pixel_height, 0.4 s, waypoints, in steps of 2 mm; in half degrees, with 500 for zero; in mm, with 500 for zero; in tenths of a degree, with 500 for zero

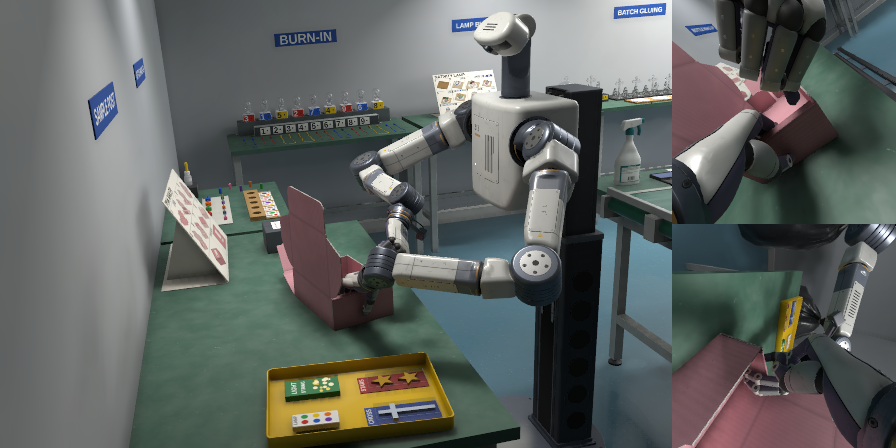R 51 623 1506, -77 57 -29, 42 10 -90, 0, tips 34 65 102, 21 42 63, 5 40 64, -10 38 59, -22 38 54. L 17 705 1479, -9 97 23, 37 25 -89, 4, tips 15 -38 123, 21 -57 125, 3 -57 124, -12 -58 121, -28 -59 109. Base. Camera 1544, -2 31 95, 100 7 0

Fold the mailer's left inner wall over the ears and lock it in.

R374272460500500500500t500501501m500500500r500500500l501499501 L362308419500500500496t500487495i500508497m501508496r500501500l500501499
